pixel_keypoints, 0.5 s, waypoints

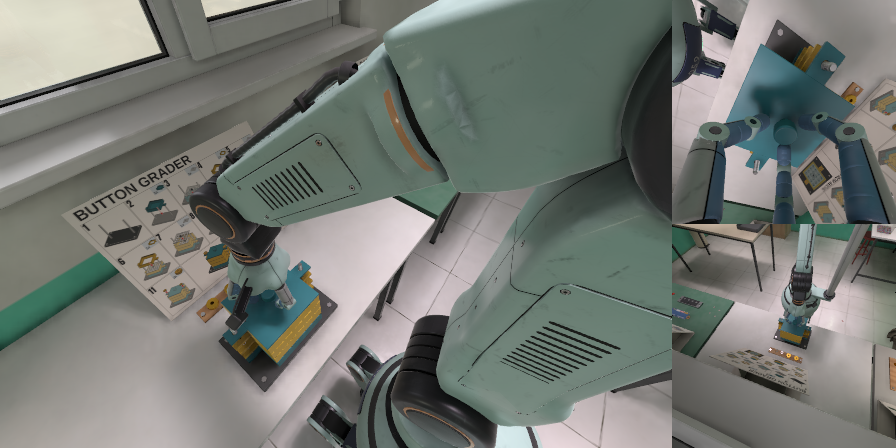R -124 127 504, -6 61 79, -78 -51 35, 38, tips 0 -27 146, 23 14 146, -23 14 146. Base. Camera 631, 0 -64 -77

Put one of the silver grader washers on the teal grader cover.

R417537454442608460418576466t500500500i501501500m500500500 B500500500
